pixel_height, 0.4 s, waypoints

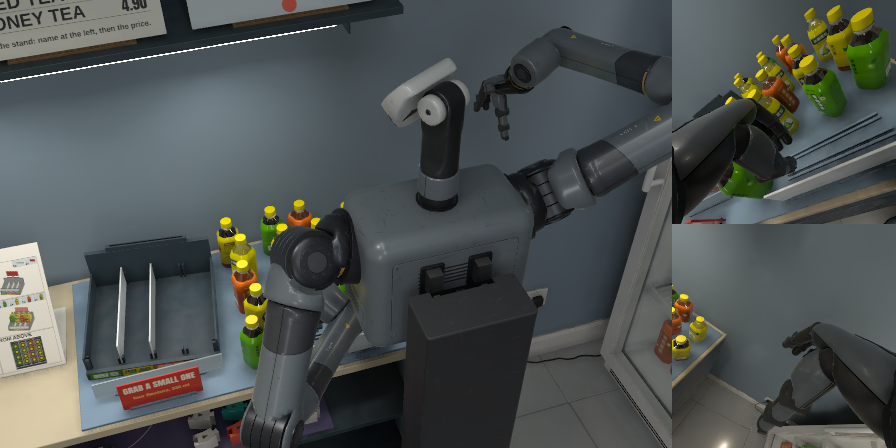R 315 978 1447, 0 100 0, -28 0 96, 96, tips 17 -13 122, 29 106 123, 6 107 125, -18 107 121. L -92 1356 1209, -4 100 4, 41 5 -91, 18, tips 17 -30 123, 25 -64 125, 6 -64 125, -13 -40 67. Camera 1476, -2 66 75, 100 3 0

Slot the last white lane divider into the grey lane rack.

R492119497t500500500 L334331096500517498499t500500500i500500500m500500500r500500500
